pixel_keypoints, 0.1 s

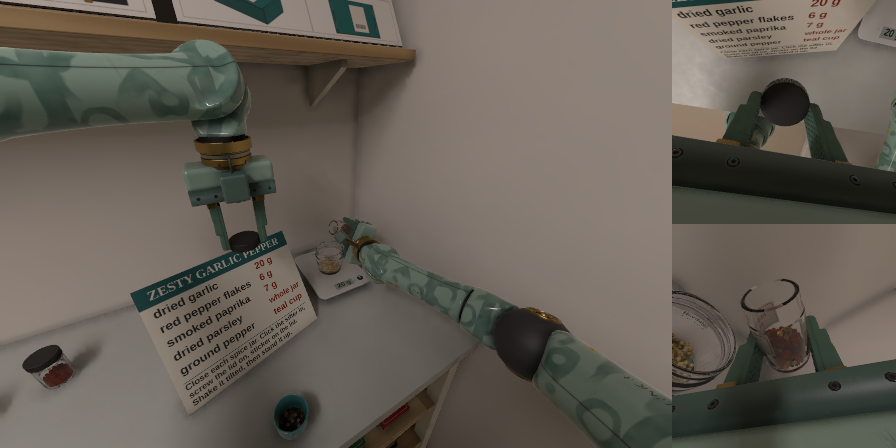R 25 13 738, -38 -38 84, 34 -90 -25, 42. L -147 21 391, 0 88 48, 89 -22 40, 46. Base. Camera 509, 0 -88 -48

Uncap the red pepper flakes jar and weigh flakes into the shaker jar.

R527530514507516514510492512 L392406499425511494389524505 B500500500
